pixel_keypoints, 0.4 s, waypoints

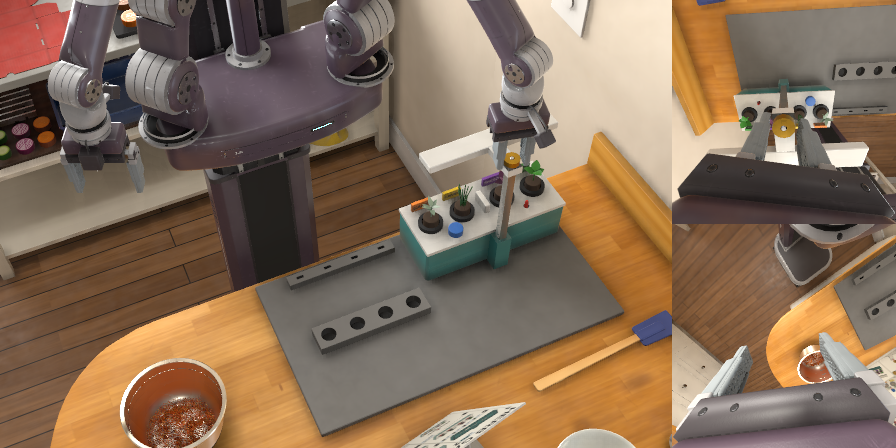R -389 -71 1570, 4 64 77, 100 0 -6, 94. L 314 -118 1634, 4 62 78, -99 15 -7, 38. Base. Camera 1519, -5 -63 -77

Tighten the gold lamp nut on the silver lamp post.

R257363500242437500307437500 L681328500668402501679399499
